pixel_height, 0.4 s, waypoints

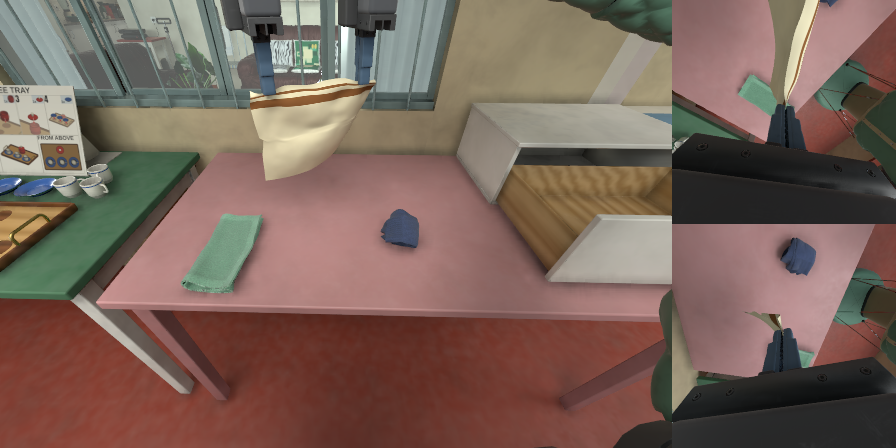R 50 112 551, 0 100 0, 39 0 -92, 2. L -114 112 480, 0 100 0, 40 0 -92, 1. Base. Camera 493, 0 66 76, 100 0 0

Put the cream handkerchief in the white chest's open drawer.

R362076381500501500498 L268085381500500500499 B498408453
